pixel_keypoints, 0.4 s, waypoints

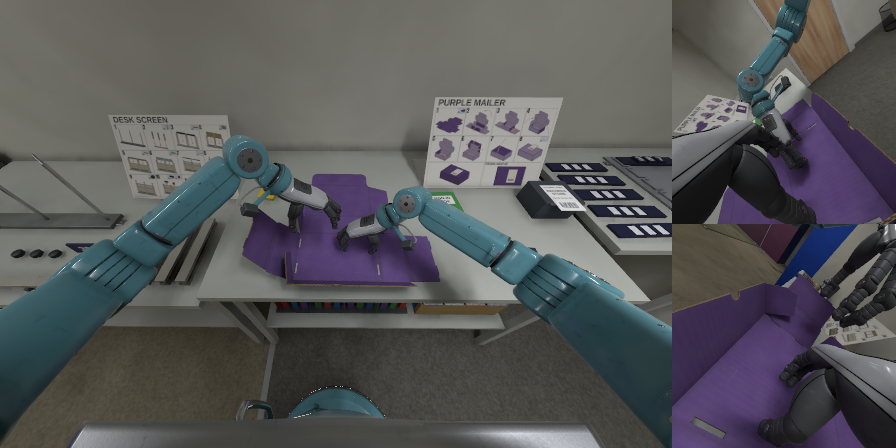R 64 72 650, -1 64 77, -98 -14 11, 59, tips 16 10 124, 21 84 125, 4 84 125. L -54 4 547, 0 64 77, -99 12 -10, 84, tips 15 2 125, 21 -98 126, 4 -97 125. Base. Head 0 50. Camera 560, 0 -64 -76

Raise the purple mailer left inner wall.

R525503522533544519510538518t499504501i500501501m499504502 L474464568462518558494511553t500485500i500514500m500511500 B500500500 E501500
